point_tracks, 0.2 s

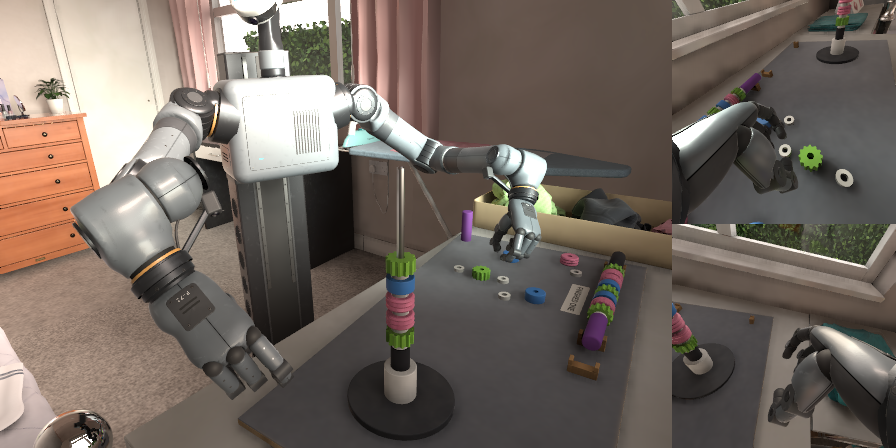R -85 163 490, 32 73 60, 60 33 -73, 30, tips 17 14 108, 27 78 109, 6 44 74, -13 40 67. L 374 74 984, -38 86 34, -15 -42 90, 17, tips 18 -23 107, 26 -69 109, 6 -44 75, -13 -40 67. Base. Camera 489, -5 -94 -34
0: (206.9, 301.0, 0.418)
1: (249.8, 354.7, 0.508)
2: (270.6, 379.9, 0.472)
3: (0.017, 0.014, 0.108)
4: (0.027, 0.078, 0.109)
5: (0.006, 0.044, 0.074)
6: (-0.013, 0.040, 0.067)
10: (527.1, 209.6, 0.944)
11: (495.5, 251.8, 1.001)
12: (503.4, 259.6, 0.968)
13: (0.018, -0.023, 0.107)
14: (0.026, -0.069, 0.109)
15: (0.006, -0.044, 0.075)
16: (-0.013, -0.040, 0.067)
base: (0.000, 0.000, 0.000)

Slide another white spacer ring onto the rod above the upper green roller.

0: (206.7, 301.6, 0.418)
1: (249.6, 355.2, 0.508)
2: (270.4, 380.4, 0.472)
4: (0.026, 0.078, 0.109)
10: (527.1, 209.9, 0.943)
11: (495.5, 252.0, 1.001)
12: (503.4, 259.9, 0.968)
base: (0.000, 0.000, -0.001)
